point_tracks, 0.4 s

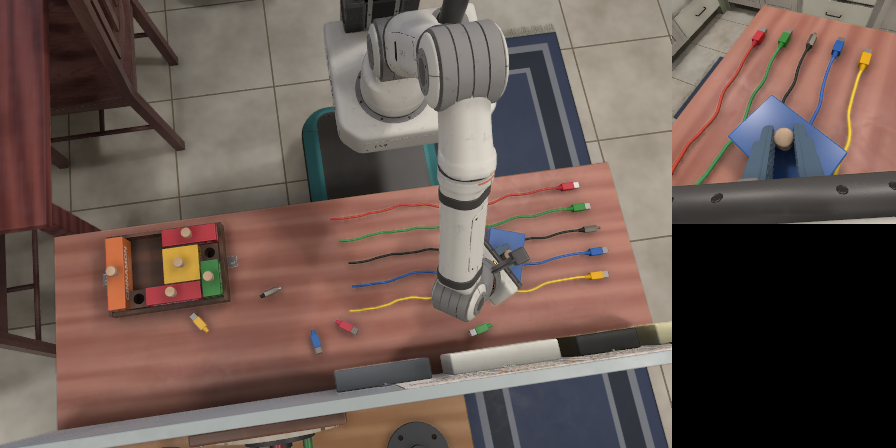R 329 59 1042, 60 -24 77, 58 79 -20, 18. Camera 1099, 0 -24 -97
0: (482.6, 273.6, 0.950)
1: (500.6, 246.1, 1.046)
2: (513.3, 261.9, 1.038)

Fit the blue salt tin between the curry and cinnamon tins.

0: (469.8, 260.1, 0.894)
1: (499.1, 243.4, 0.984)
2: (504.5, 253.4, 0.980)
